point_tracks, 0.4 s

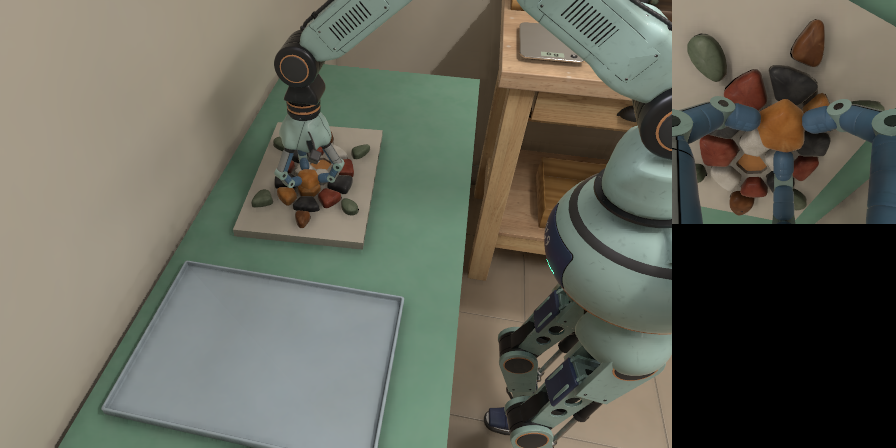R -56 -89 1099, 1 73 68, -96 -19 21, 37, tips 0 -29 133, 22 12 132, -23 12 132. Base. Camera 765, -1 -72 -69
0: (303.8, 125.2, 1.017)
1: (320.6, 179.9, 1.093)
2: (292.7, 174.7, 1.106)
3: (0.000, -0.029, 0.133)
4: (0.022, 0.012, 0.132)
5: (-0.023, 0.012, 0.132)
base: (0.000, 0.000, 0.000)

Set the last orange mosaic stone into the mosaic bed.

0: (314.6, 100.3, 1.100)
1: (326.8, 150.2, 1.183)
2: (306.4, 150.9, 1.182)
3: (0.000, -0.024, 0.129)
4: (0.009, 0.009, 0.125)
5: (-0.011, 0.007, 0.125)
